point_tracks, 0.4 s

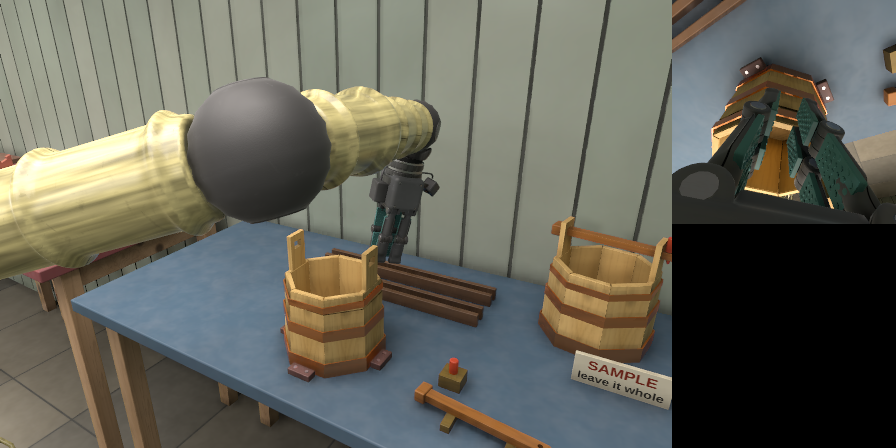R 91 48 897, -18 93 32, 22 36 -91, 20. Camera 563, -3 -93 -37
0: (398.9, 187.0, 0.858)
1: (381.1, 244.6, 0.915)
2: (387.9, 253.4, 0.878)

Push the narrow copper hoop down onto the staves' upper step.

0: (406.9, 197.9, 0.870)
1: (387.6, 254.1, 0.926)
2: (394.6, 263.1, 0.889)
